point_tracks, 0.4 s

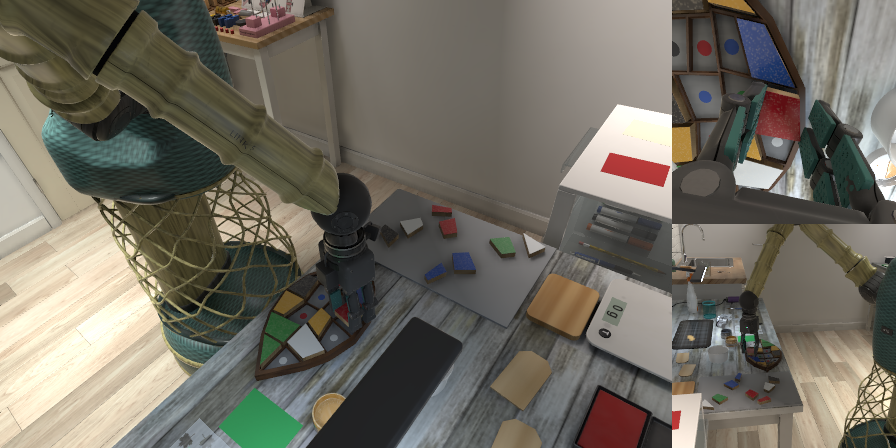R 28 145 768, 9 75 65, 57 50 -65, 44. Camera 668, -10 -75 -65
0: (345.7, 258.1, 0.689)
1: (340.3, 294.9, 0.789)
2: (362.2, 317.8, 0.747)

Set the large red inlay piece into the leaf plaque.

0: (345.5, 260.1, 0.691)
1: (341.1, 297.9, 0.788)
2: (360.8, 318.4, 0.750)
